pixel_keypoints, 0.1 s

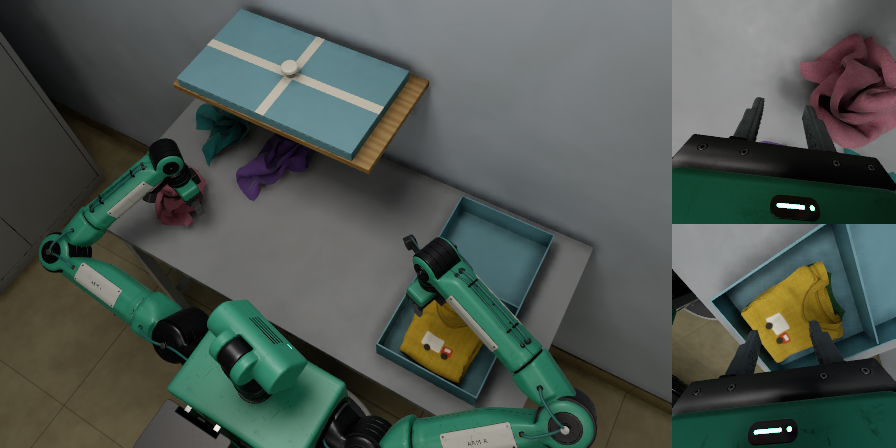R 212 176 1353, 7 50 86, 77 -58 27, 60. L -388 -53 1633, 13 53 84, -63 -61 48, 48. Base. Camera 1452, -8 -50 -86

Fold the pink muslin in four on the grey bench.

R595581500 L341434507351461506363484506 B500500500
